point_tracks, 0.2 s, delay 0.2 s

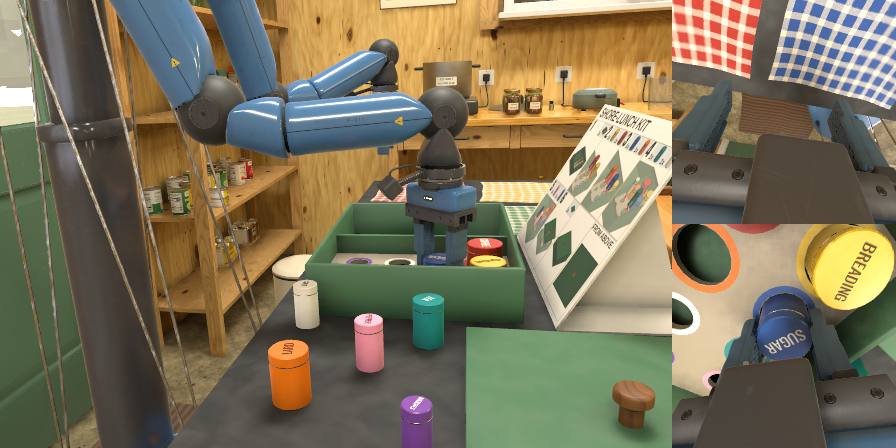R 155 62 842, 4 96 27, 63 18 -76, 47. L 126 -196 1426, 5 96 27, -19 27 -94, 94. Base. Camera 357, -5 -96 -27
0: (439.3, 185.9, 0.810)
1: (422.0, 259.3, 0.868)
2: (456.5, 270.1, 0.817)
10: (383.6, 97.3, 1.394)
11: (382.2, 149.1, 1.372)
12: (387.2, 142.6, 1.480)
base: (0.000, 0.000, 0.000)

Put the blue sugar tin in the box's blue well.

0: (439.0, 187.6, 0.811)
1: (418.4, 259.6, 0.874)
2: (460.3, 273.0, 0.811)
10: (383.5, 97.3, 1.394)
11: (382.1, 149.1, 1.372)
12: (387.2, 142.6, 1.480)
